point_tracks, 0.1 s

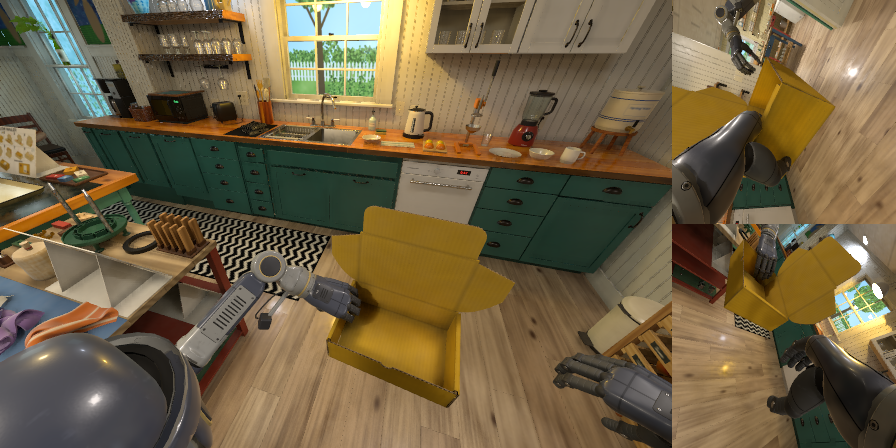R 409 290 390, 9 53 84, -61 -64 46, 56, tips 15 11 124, 21 82 125, 4 82 125, -13 83 122, -27 85 109. L 25 225 601, 39 51 77, -84 -15 53, 3, tips 11 -37 121, 21 -56 124, 4 -55 126, -13 -55 122, -29 -57 110. Base. Head 26 36. Camera 655, 0 -81 -58
0: (664.5, 409.9, 0.289)
1: (612.2, 424.4, 0.372)
2: (560.9, 378.7, 0.408)
3: (0.015, 0.011, 0.124)
4: (0.021, 0.082, 0.125)
5: (0.004, 0.082, 0.125)
6: (-0.013, 0.083, 0.122)
7: (-0.027, 0.085, 0.109)
10: (324.7, 299.8, 0.509)
11: (341.0, 310.8, 0.608)
12: (349.0, 314.0, 0.595)
13: (0.011, -0.037, 0.121)
14: (0.021, -0.056, 0.124)
15: (0.004, -0.055, 0.126)
16: (-0.013, -0.055, 0.122)
17: (-0.029, -0.057, 0.110)
base: (0.000, 0.000, 0.000)
head: (0.448, 0.620)

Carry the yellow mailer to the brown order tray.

0: (664.8, 410.2, 0.289)
1: (612.6, 424.7, 0.372)
2: (561.0, 378.8, 0.408)
10: (324.6, 299.8, 0.509)
11: (341.6, 311.0, 0.606)
12: (348.4, 313.7, 0.596)
13: (0.013, -0.058, 0.112)
14: (0.020, -0.044, 0.118)
15: (0.005, -0.045, 0.121)
16: (-0.012, -0.049, 0.119)
17: (-0.028, -0.056, 0.109)
base: (0.046, 0.011, 0.064)
